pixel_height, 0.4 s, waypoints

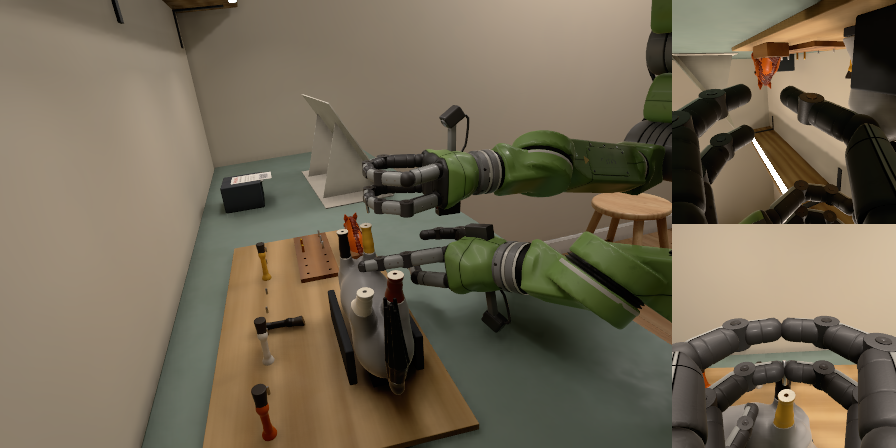R 16 157 491, -99 -4 -17, -17 0 99, 0, tips 19 -8 130, 18 5 130, -18 7 131, -18 -8 131. L 85 279 526, -59 21 78, -80 -6 -60, 21, tips 18 4 145, 18 -33 147, -18 -33 146, -18 109 122. Base. Camera 359, -5 38 92, 99 12 0

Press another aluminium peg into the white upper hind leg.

R360192194500500501500t500501500i500498499m500496498r500505497 L415261066505500492501t500500500i500500500m500500500r500498502 B500500500
